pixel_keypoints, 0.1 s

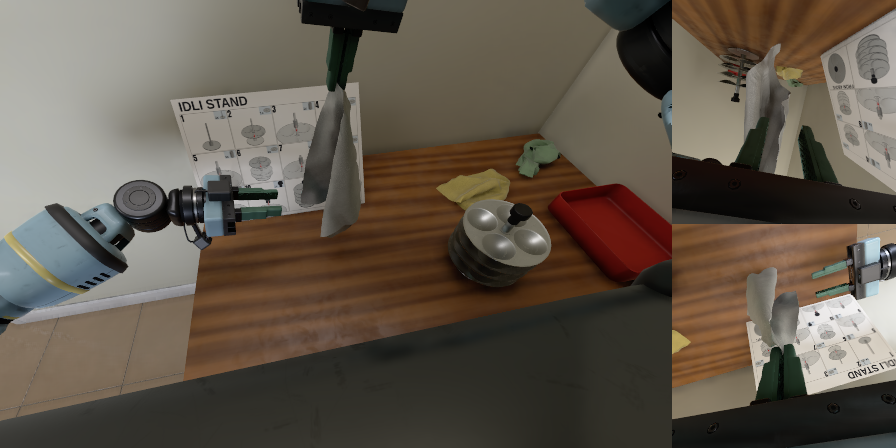R 1 -200 364, -17 49 86, -97 7 -23, 2. L -123 -42 516, 92 -7 39, -30 -77 57, 35. Base. Camera 563, 0 -60 -80

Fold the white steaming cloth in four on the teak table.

R520125500509284501490283498 L372469506438453500441480508 B500500500
